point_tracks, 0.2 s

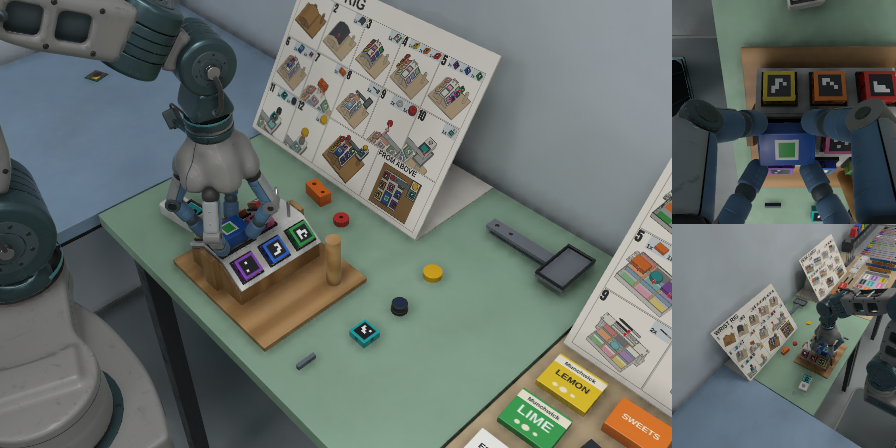R -152 5 958, 2 75 66, 100 2 -5, 50, tips 0 -33 156, 35 0 156, 0 35 157, -35 0 157. Base. Camera 747, -1 -74 -67
0: (213.9, 156.2, 0.879)
1: (200.7, 225.9, 0.960)
2: (250.3, 227.1, 0.956)
3: (0.000, -0.033, 0.156)
4: (0.035, 0.000, 0.156)
5: (0.000, 0.035, 0.157)
6: (-0.035, 0.000, 0.157)
base: (0.000, 0.000, 0.000)

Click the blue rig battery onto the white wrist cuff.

0: (213.9, 161.0, 0.882)
1: (206.5, 230.1, 0.964)
2: (245.5, 230.9, 0.960)
3: (0.000, -0.020, 0.151)
4: (0.014, 0.000, 0.148)
5: (-0.001, 0.013, 0.148)
6: (-0.013, 0.000, 0.147)
